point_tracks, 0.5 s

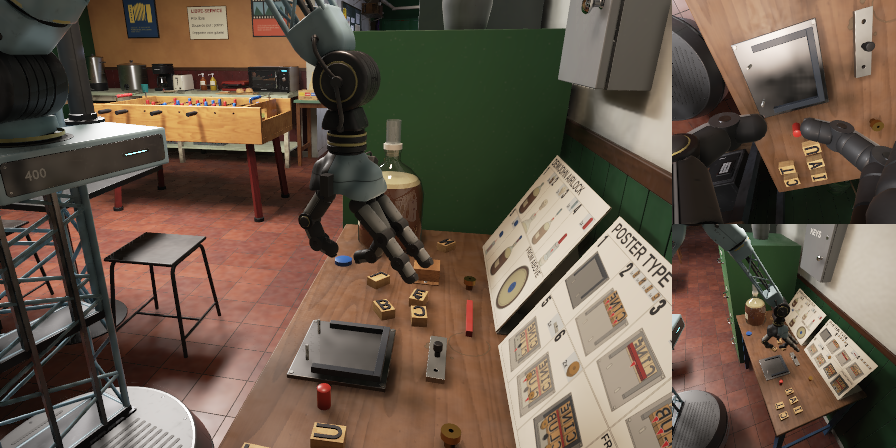R 16 54 756, 0 94 35, 85 18 -49, 31, tips 0 -28 158, 30 125 157, 0 26 160, -30 125 157. Camera 505, 0 -94 -35
0: (345.5, 185.4, 0.714)
1: (331.7, 252.6, 0.769)
2: (358.5, 259.4, 0.744)
3: (0.000, -0.028, 0.158)
4: (0.030, 0.125, 0.157)
5: (0.000, 0.026, 0.160)
6: (-0.030, 0.125, 0.157)

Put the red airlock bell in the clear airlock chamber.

0: (327.5, 251.5, 0.646)
1: (314.3, 319.9, 0.701)
2: (342.8, 330.2, 0.675)
